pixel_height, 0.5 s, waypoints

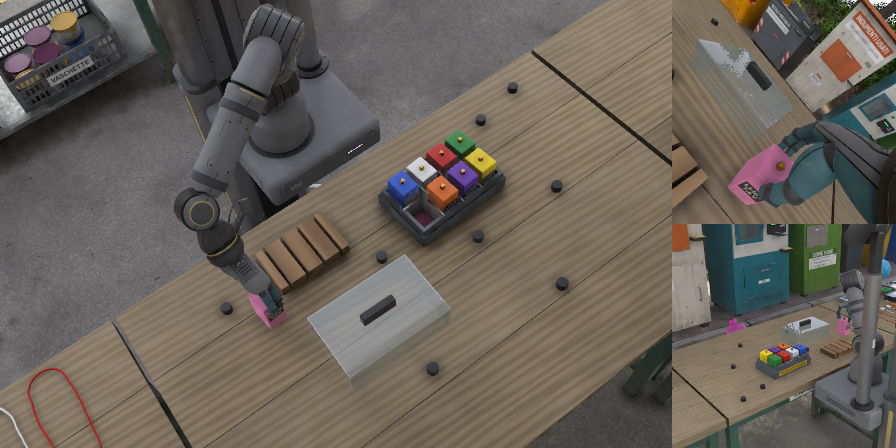R -248 1173 563, 0 100 0, 66 0 -76, 45, tips 13 10 105, 20 68 105, 6 68 105. Base. Camera 1285, -9 85 51, 99 10 0

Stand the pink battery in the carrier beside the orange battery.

R292248198501501500485t501514498i499493499m500493499 B500500500
